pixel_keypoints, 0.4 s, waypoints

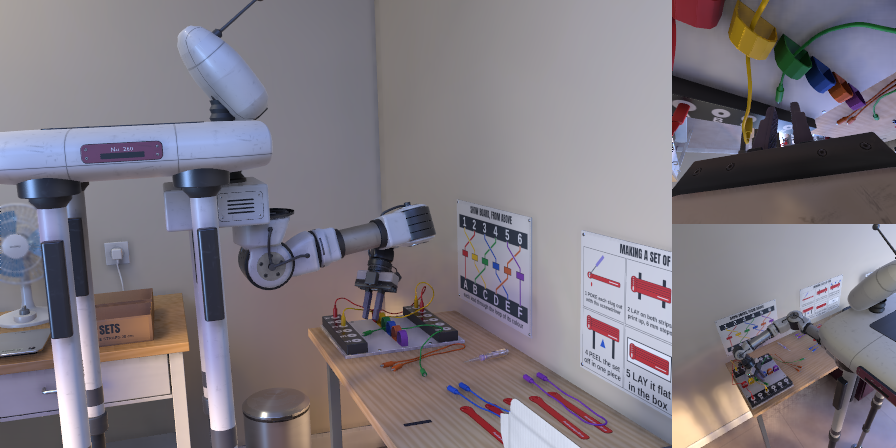R 96 252 1869, -19 94 -28, 88 4 -47, 20. Base. Camera 608, -5 -99 -16

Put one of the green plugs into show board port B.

R546593494528652504538656498 B500500500
